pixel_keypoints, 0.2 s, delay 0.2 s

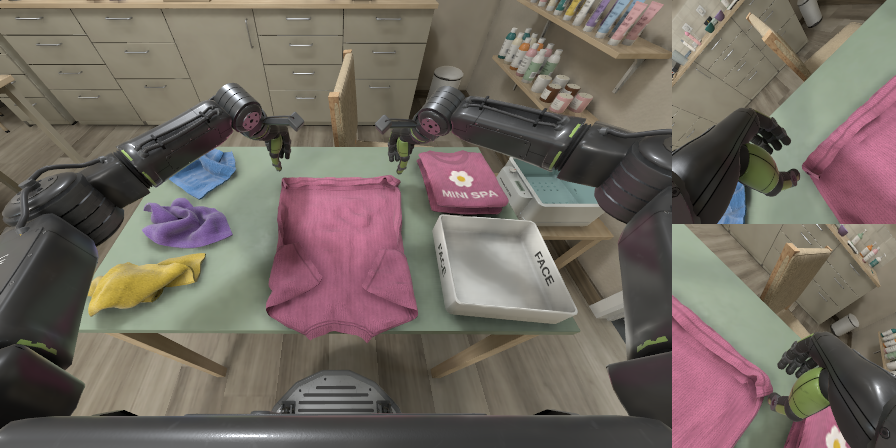R 161 -161 677, 1 62 79, -16 -78 61, 35, tips 15 22 124, 21 72 125, 4 72 125, -13 73 121, -28 74 109. L -144 -170 682, 0 61 79, -18 78 -60, 35, tips 14 -22 125, 21 -71 126, 4 -72 126, -13 -72 122, -28 -75 109. Base. Head 0 52. Camera 525, 0 -61 -79

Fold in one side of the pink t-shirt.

R568348494561419501555401493t500500500i500500500m500499500r500497500l500498500 L438343493444414498449398491t501498500i500501500m500501500r500502500l500502500 B500500500
